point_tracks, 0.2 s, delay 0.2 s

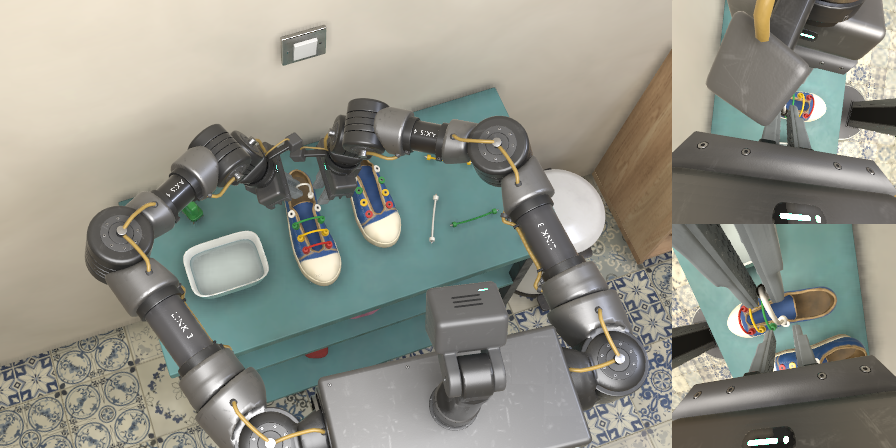R -28 -64 1889, -29 44 85, -27 -89 37, 25. L -80 -68 1835, 45 22 86, 26 89 -37, 10. Base. Camera 2674, 3 -38 -92
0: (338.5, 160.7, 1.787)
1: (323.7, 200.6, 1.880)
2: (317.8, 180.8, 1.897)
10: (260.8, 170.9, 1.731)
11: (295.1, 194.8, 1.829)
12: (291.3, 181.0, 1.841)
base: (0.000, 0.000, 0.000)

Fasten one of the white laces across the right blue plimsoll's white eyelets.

0: (327.8, 161.5, 1.784)
1: (313.4, 202.0, 1.877)
2: (307.7, 182.3, 1.894)
10: (260.6, 170.9, 1.731)
11: (294.3, 192.5, 1.831)
12: (291.8, 183.3, 1.839)
